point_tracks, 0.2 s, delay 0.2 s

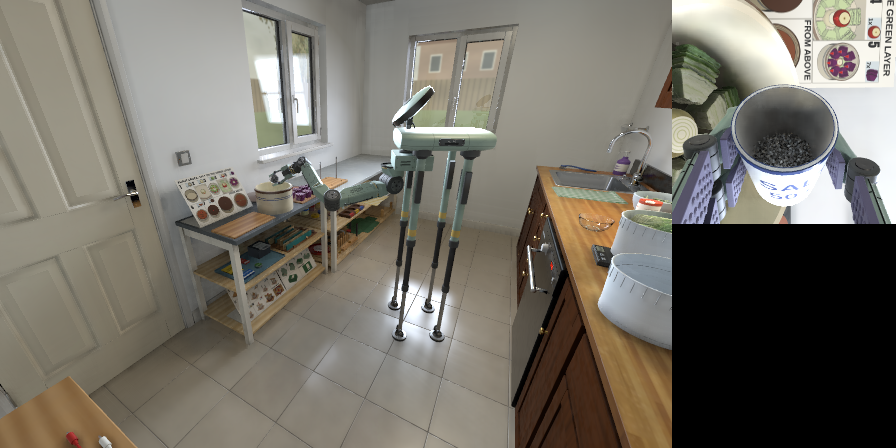R -407 -290 1836, -85 35 39, -43 -90 -12, 52. Base. Camera 1467, -1 -91 -41
0: (287.3, 170.9, 1.789)
1: (275.5, 183.7, 1.840)
2: (270.5, 173.7, 1.832)
base: (0.000, 0.000, 0.000)

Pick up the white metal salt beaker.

0: (287.5, 173.0, 1.791)
1: (275.2, 183.3, 1.851)
2: (270.1, 176.1, 1.822)
